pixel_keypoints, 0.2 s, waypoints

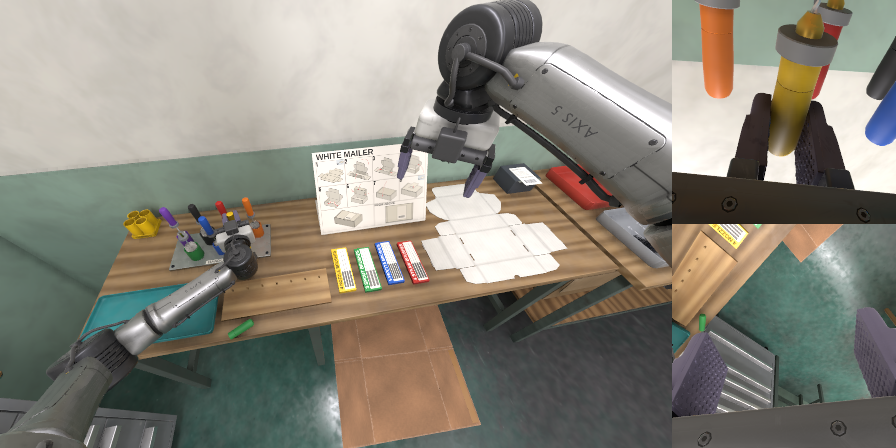R 161 -78 392, 0 65 76, 91 32 -27, 94. L -323 -17 756, -41 -68 60, -91 31 -26, 21. Camera 740, 0 -65 -76

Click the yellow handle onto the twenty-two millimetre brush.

R628311501 L403534504388496502404487505
